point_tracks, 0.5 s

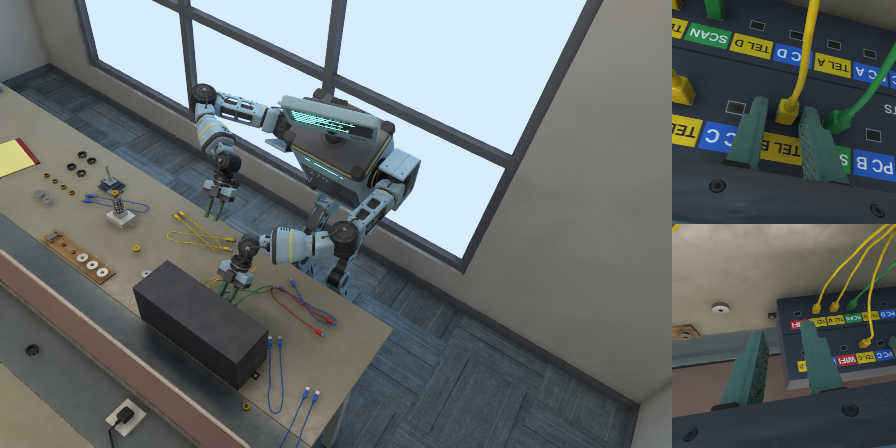R -458 -29 1847, -33 94 13, 92 34 -17, 28. L -372 252 1668, -44 88 18, 83 47 -31, 27. Base. Camera 1568, 12 -68 -72
0: (220.3, 184.2, 1.832)
1: (204.9, 212.9, 1.851)
2: (216.3, 217.3, 1.843)
10: (237.6, 267.5, 1.646)
11: (228.5, 302.3, 1.661)
12: (217.8, 295.0, 1.675)
base: (0.000, 0.000, 0.000)

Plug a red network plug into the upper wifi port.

0: (220.2, 184.4, 1.832)
1: (204.9, 213.0, 1.851)
2: (216.3, 217.4, 1.843)
10: (240.2, 262.6, 1.643)
11: (231.1, 297.5, 1.658)
12: (220.4, 290.3, 1.672)
